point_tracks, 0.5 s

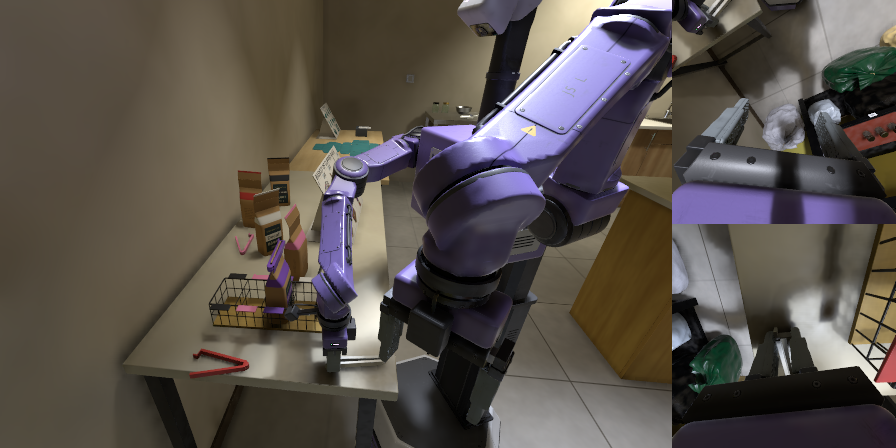R -7 307 704, -2 88 47, -6 -47 88, 21. L 103 164 342, -2 88 47, 74 33 -58, 94. Base. Camera 1440, 2 -88 -47
0: (332.8, 320.3, 0.647)
1: (332.6, 367.5, 0.686)
2: (331.6, 351.8, 0.722)
10: (450.2, 286.3, 0.285)
11: (482.0, 407.5, 0.309)
12: (385.4, 343.7, 0.375)
base: (0.000, 0.000, 0.000)

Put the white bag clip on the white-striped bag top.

0: (317.5, 259.6, 0.626)
1: (318.0, 311.4, 0.665)
2: (317.8, 299.1, 0.699)
10: (450.2, 285.9, 0.286)
11: (482.0, 407.0, 0.309)
12: (385.4, 343.4, 0.375)
base: (0.000, 0.000, 0.001)
